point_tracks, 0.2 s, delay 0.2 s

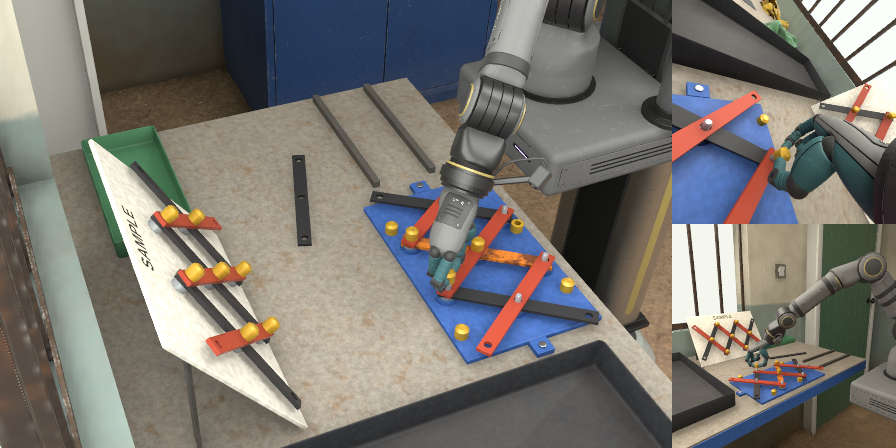R 137 69 1123, -1 75 66, -53 56 -64, 4, tips 15 28 89, 15 52 93, 6 38 52. Base. Camera 830, 2 -75 -66
0: (455.7, 204.8, 1.043)
1: (450.1, 273.0, 1.130)
2: (441.4, 284.7, 1.115)
3: (0.015, 0.028, 0.089)
4: (0.015, 0.052, 0.093)
5: (0.006, 0.038, 0.052)
base: (0.000, 0.000, 0.000)

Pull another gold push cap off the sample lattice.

0: (429.6, 201.1, 1.075)
1: (425.4, 268.7, 1.161)
2: (418.1, 278.1, 1.148)
3: (0.016, 0.036, 0.086)
4: (0.018, 0.040, 0.086)
